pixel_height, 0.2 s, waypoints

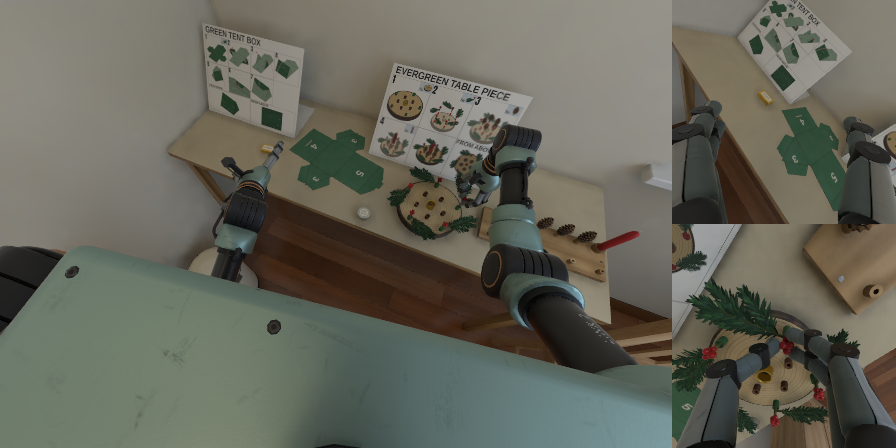R 401 648 425, -1 100 3, 39 3 -92, 6, tips 0 -12 145, 12 11 146, -12 12 146. L -211 524 462, -12 38 92, 83 -47 30, 126, tips 0 75 145, 12 -74 147, -12 -74 147. Base. Camera 735, 0 89 46, 100 0 0

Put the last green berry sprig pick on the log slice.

R464198081500500500494t500506498i500495498m500494498 L258160211500500500500 B500500500
